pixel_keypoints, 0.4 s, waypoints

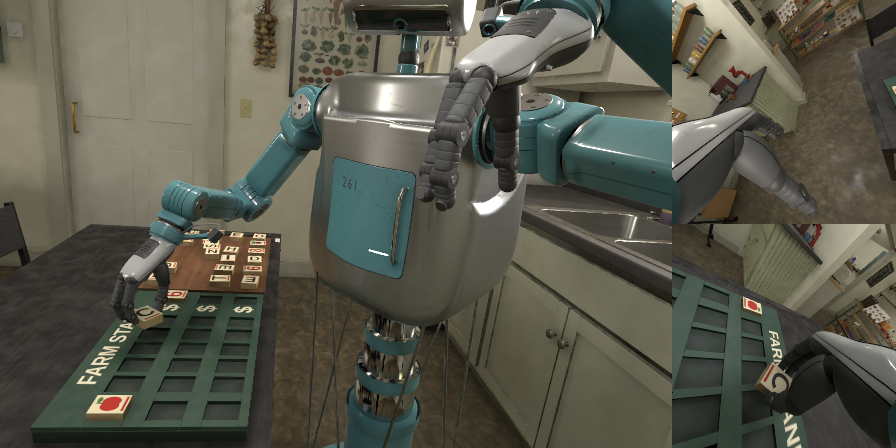R -355 164 799, -8 96 28, -55 19 -81, 35, tips 16 22 124, 21 72 125, 4 72 125. L 113 -33 348, -9 96 27, 73 -12 68, 96, tips 15 12 123, 21 -106 124, 4 -106 125. Base. Camera 1234, 9 -96 -27

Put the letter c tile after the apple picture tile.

R291578356300671361287691361t501509498i500494499m500496499 L665199499670432500597444500 B500500500
